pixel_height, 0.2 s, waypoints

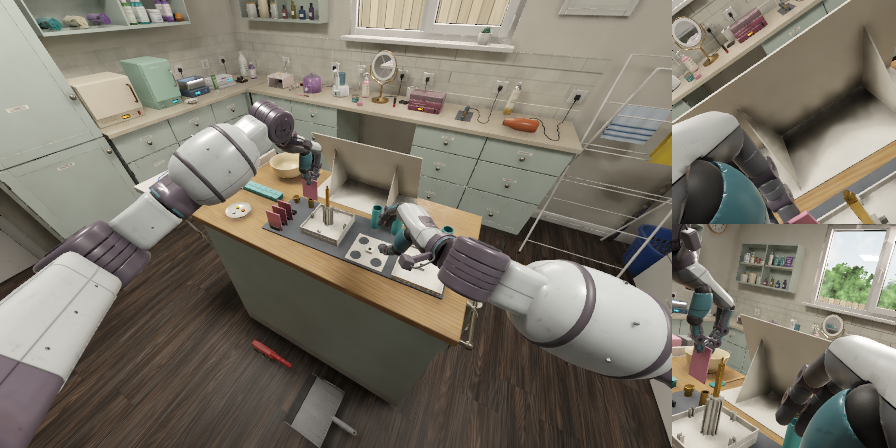R 125 445 437, -37 83 43, 7 -43 90, 50, tips 22 23 153, 30 93 155, 6 94 154. L -85 446 701, -1 100 1, -46 0 -89, 0, tips 21 -48 153, 29 -67 155, 6 -68 154. Base. Head 0 43. Camera 648, 0 68 73, 100 0 0

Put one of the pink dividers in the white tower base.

R384234202500500500501t500499500i500500500m500500500 L314179202500499500501t501490497i500507497m500502499 B500500500
